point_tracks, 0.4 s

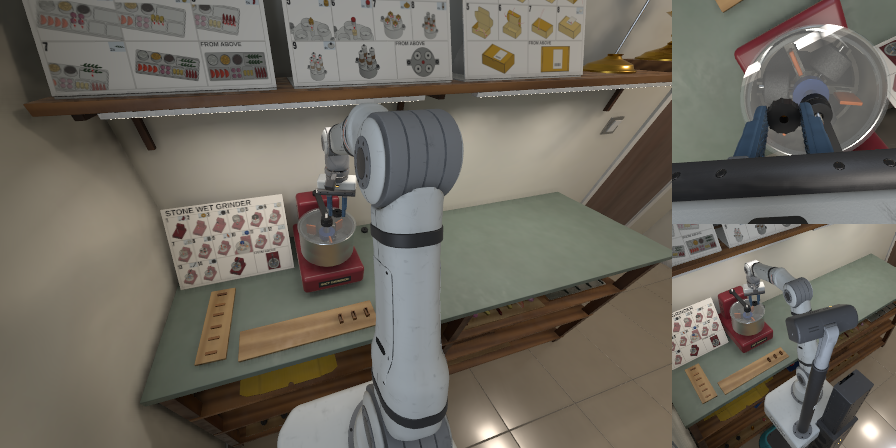R 4 -39 732, 1 78 62, -99 -7 9, 31. Base. Camera 731, 0 -78 -63
0: (336.1, 176.7, 0.658)
1: (344.2, 211.3, 0.730)
2: (328.3, 210.4, 0.735)
base: (0.000, 0.000, 0.000)

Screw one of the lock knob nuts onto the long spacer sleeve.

0: (323.8, 172.0, 0.681)
1: (330.9, 205.4, 0.756)
2: (319.1, 205.4, 0.756)
